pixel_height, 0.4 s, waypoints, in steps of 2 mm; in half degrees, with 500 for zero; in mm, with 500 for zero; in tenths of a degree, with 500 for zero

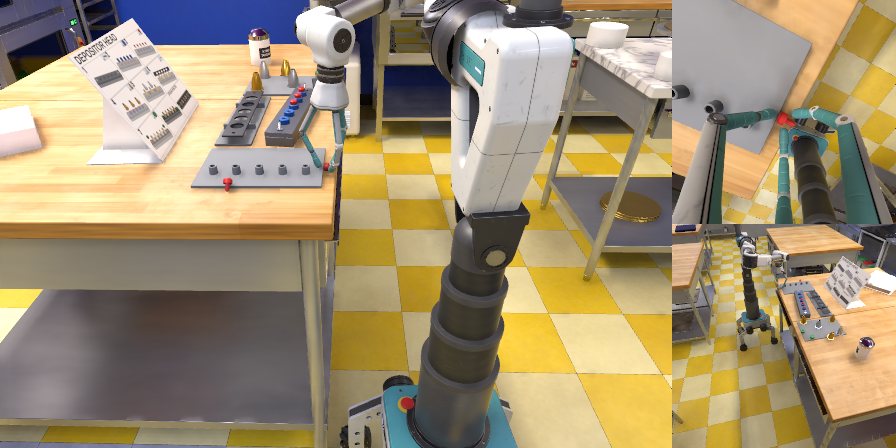R -28 520 1023, -5 100 0, 99 5 -12, 29, tips 0 -21 199, 18 10 200, -18 10 199. Base. Camera 1438, -1 56 83, 100 2 0

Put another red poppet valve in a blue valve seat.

R327164459500501500490t500505500i495497500m504498500 B500499500
